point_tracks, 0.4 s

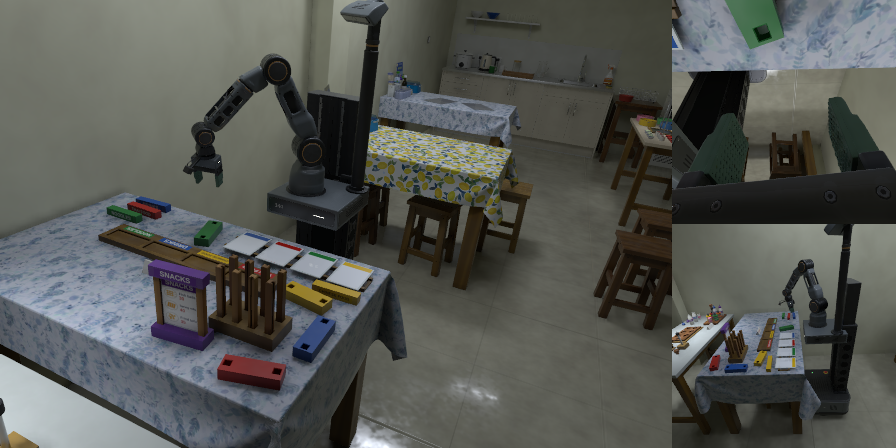R -474 -163 1777, -4 81 59, -97 -18 18, 71. Base. Camera 839, 8 -90 -42
0: (204.3, 150.6, 1.706)
1: (219.4, 181.5, 1.768)
2: (197.1, 177.4, 1.785)
base: (0.000, 0.000, 0.000)

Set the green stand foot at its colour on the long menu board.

0: (202.0, 179.9, 1.681)
1: (218.5, 207.7, 1.756)
2: (194.9, 204.4, 1.765)
